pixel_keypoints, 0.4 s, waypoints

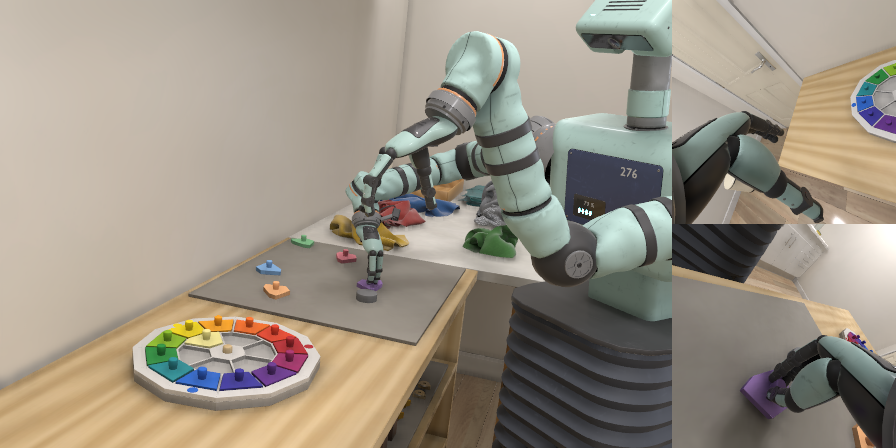R 79 120 1504, -8 97 25, 12 26 -96, 5, tips 13 29 104, 20 45 105, 5 49 105. L 81 -25 858, -7 97 24, 87 -6 50, 81, tips 13 10 103, 18 -89 104, 3 -89 105. Base. Camera 504, 8 -97 -24

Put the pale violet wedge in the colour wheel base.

R540489493534565491536569496t502514495i498494498m499494497 L572326500 B500500500
